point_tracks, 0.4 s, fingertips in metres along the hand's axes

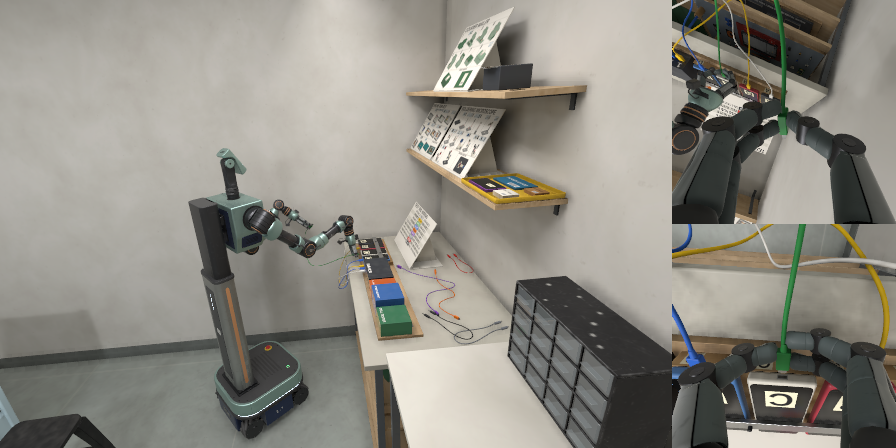R 120 195 2133, 27 91 33, -14 -30 94, 5, tips 0 -13 129, 12 8 130, -12 11 130. L -179 13 2278, 81 57 14, -15 -3 99, 3, tips 0 10 145, 12 -10 146, -12 -10 147. Base. Camera 1800, -8 -93 -35
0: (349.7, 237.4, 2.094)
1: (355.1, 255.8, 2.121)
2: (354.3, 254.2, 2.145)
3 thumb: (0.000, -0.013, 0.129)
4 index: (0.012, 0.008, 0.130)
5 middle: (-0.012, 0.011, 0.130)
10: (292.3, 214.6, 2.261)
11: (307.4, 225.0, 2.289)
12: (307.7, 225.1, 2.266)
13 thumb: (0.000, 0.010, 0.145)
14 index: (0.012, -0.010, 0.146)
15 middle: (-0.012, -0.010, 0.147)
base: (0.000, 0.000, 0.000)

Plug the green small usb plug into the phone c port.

0: (350.0, 237.3, 2.095)
1: (355.6, 255.5, 2.124)
2: (355.0, 254.2, 2.143)
3 thumb: (0.000, -0.002, 0.123)
4 index: (0.012, 0.000, 0.126)
5 middle: (-0.012, 0.001, 0.126)
10: (292.2, 214.6, 2.260)
11: (307.4, 225.0, 2.287)
12: (307.6, 225.1, 2.267)
13 thumb: (0.000, -0.003, 0.139)
14 index: (0.012, 0.000, 0.142)
15 middle: (-0.012, 0.002, 0.142)
